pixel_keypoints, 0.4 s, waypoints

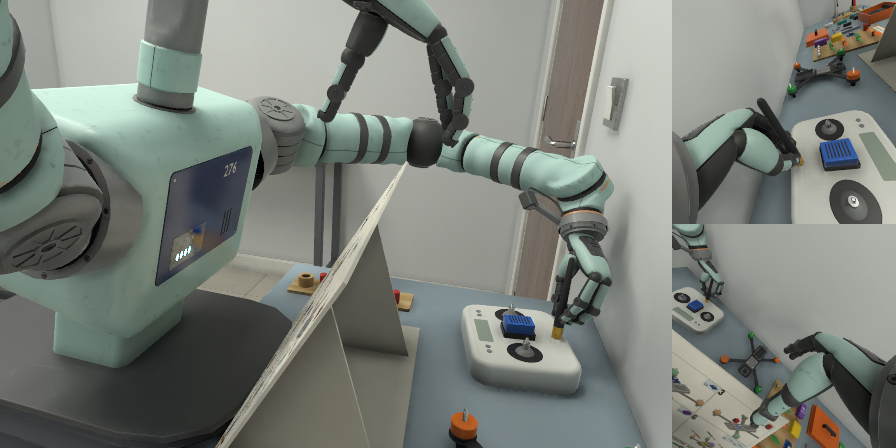R 41 -82 390, -12 93 34, 95 20 -23, 81, tips 13 -10 103, 18 89 104, 3 90 105. L 319 125 695, -39 90 19, -29 -31 91, 7, tips 13 -29 104, 20 -49 106, 6 -48 105. Base. Camera 402, 4 -95 -32

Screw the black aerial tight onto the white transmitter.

R576113500 L769519493718623503732640496t500501500i500498500m500498500 B500500500
